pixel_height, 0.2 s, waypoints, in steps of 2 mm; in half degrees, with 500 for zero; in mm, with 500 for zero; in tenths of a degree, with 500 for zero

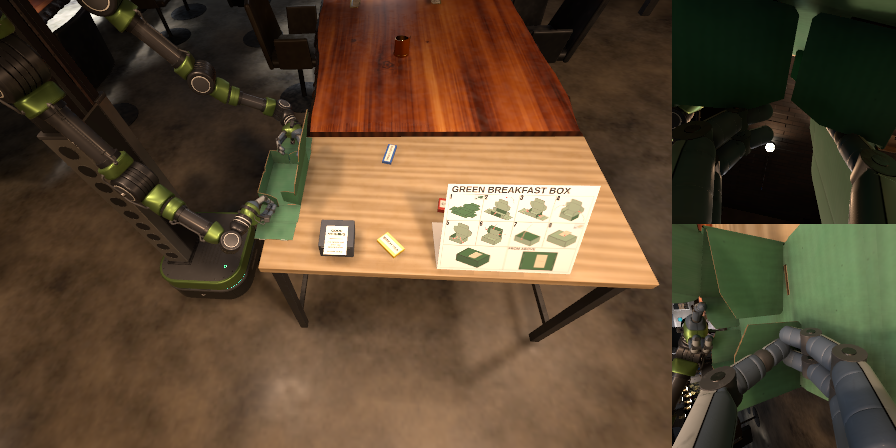R -325 982 777, 43 53 73, -9 83 -55, 0, tips 0 -3 144, 12 5 147, -12 5 146. L -271 932 1018, -14 11 -98, 99 11 -13, 49, tips 0 49 151, 12 -18 144, -12 -16 143. Base. Camera 1817, -6 82 56, 100 7 0

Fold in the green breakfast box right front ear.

R274200415493489515500t500503499i500497499m500497499 L285153435500500507499t500500500i500503499m500500500 B500500500
